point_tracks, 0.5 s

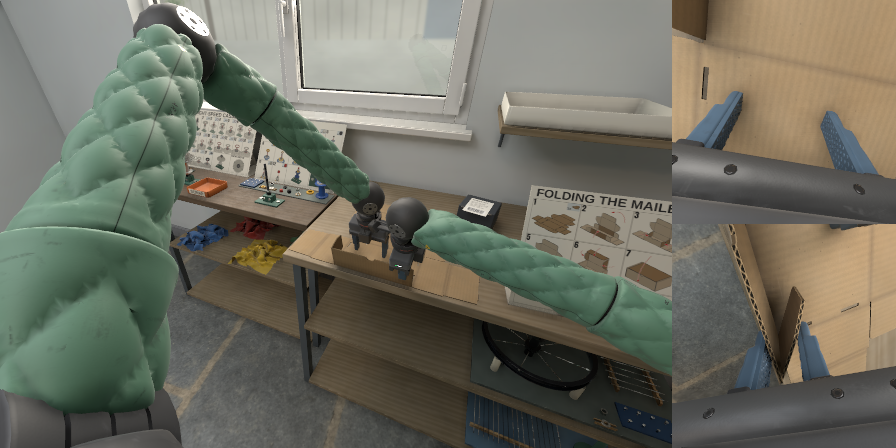R 180 121 777, 15 64 75, 40 -74 55, 25. L 108 79 920, 12 70 70, 90 23 -38, 79. Base. Camera 1326, 0 -85 -52
0: (404.7, 242.2, 0.687)
1: (401.0, 276.2, 0.765)
2: (405.7, 262.3, 0.789)
10: (368.1, 221.2, 0.835)
11: (384.9, 252.7, 0.901)
12: (354.8, 244.3, 0.938)
base: (0.000, 0.000, 0.000)

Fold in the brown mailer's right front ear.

0: (393.5, 244.2, 0.687)
1: (390.9, 278.3, 0.765)
2: (396.1, 263.3, 0.791)
10: (368.1, 223.8, 0.840)
11: (384.8, 255.0, 0.905)
12: (354.9, 246.6, 0.943)
